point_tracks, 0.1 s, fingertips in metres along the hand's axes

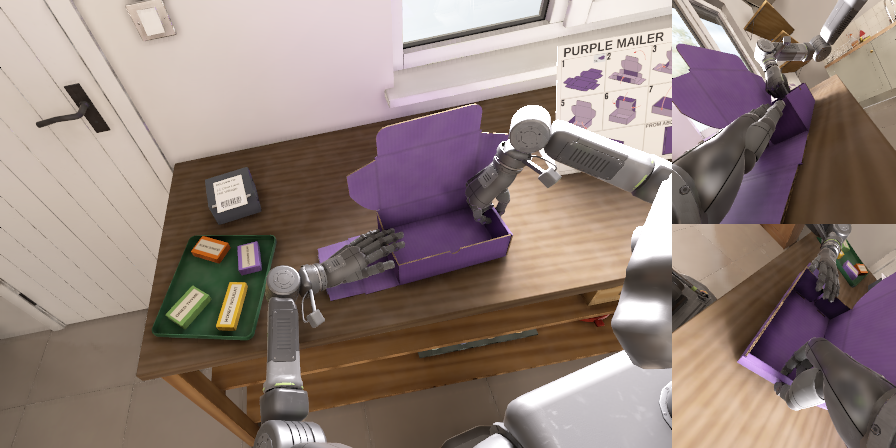R 347 -14 902, 40 55 73, -89 41 18, 0, tips 16 38 123, 16 56 122, 6 45 64, -10 41 57, -22 41 51. L 95 118 914, 70 31 64, -58 77 27, 29, tips 56 -104 74, 26 -142 98, 4 -153 102, -18 -145 97, -40 -122 85. Base. Camera 770, -14 -64 -75
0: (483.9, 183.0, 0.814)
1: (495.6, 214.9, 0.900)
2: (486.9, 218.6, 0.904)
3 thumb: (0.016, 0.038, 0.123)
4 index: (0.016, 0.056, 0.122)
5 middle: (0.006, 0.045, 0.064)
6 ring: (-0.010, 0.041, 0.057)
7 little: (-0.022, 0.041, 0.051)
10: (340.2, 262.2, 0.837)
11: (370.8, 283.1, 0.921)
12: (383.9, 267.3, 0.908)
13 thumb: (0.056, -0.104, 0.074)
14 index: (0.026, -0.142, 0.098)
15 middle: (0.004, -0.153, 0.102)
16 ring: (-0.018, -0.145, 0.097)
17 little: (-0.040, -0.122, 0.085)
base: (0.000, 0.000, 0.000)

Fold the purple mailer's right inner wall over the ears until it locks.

0: (482.3, 183.4, 0.816)
1: (494.0, 215.2, 0.902)
2: (485.4, 219.0, 0.905)
3 thumb: (0.022, 0.073, 0.103)
4 index: (0.021, 0.035, 0.112)
5 middle: (0.006, 0.045, 0.063)
10: (343.1, 264.4, 0.847)
11: (373.3, 285.1, 0.929)
12: (382.7, 274.3, 0.921)
13 thumb: (0.055, -0.104, 0.074)
14 index: (0.026, -0.122, 0.115)
15 middle: (0.004, -0.153, 0.101)
16 ring: (-0.023, -0.139, 0.103)
